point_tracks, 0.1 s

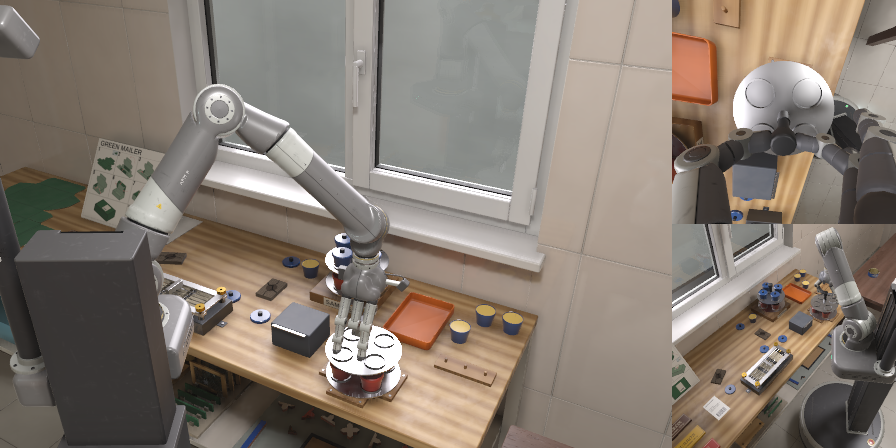R 67 243 1518, 0 88 47, -38 44 -81, 23, tips 0 -25 157, 30 99 175, 0 21 159, -30 98 175. Base. Camera 1098, 0 -88 -48
0: (364.2, 282.6, 1.461)
1: (366.1, 319.2, 1.535)
2: (359.8, 329.5, 1.500)
3: (0.000, -0.025, 0.157)
4: (0.030, 0.099, 0.175)
5: (0.000, 0.021, 0.159)
6: (-0.030, 0.098, 0.175)
base: (0.000, 0.000, 0.000)

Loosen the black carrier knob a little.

0: (363.8, 282.3, 1.461)
1: (365.9, 318.8, 1.536)
2: (359.4, 329.3, 1.500)
3: (0.000, -0.027, 0.157)
4: (0.030, 0.101, 0.174)
5: (0.000, 0.022, 0.159)
6: (-0.030, 0.100, 0.174)
